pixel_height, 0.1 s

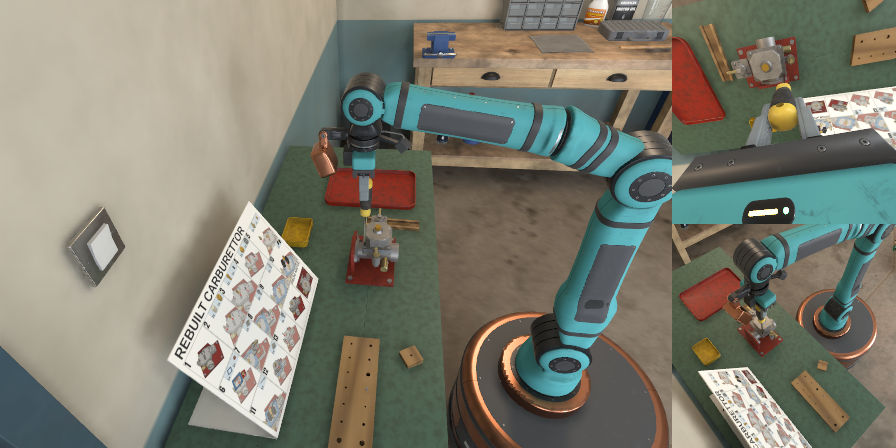R 41 586 775, 0 100 0, -8 0 -100, 31. Camera 871, -3 66 75, 100 4 0

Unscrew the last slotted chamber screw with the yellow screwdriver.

R363189284500433500491
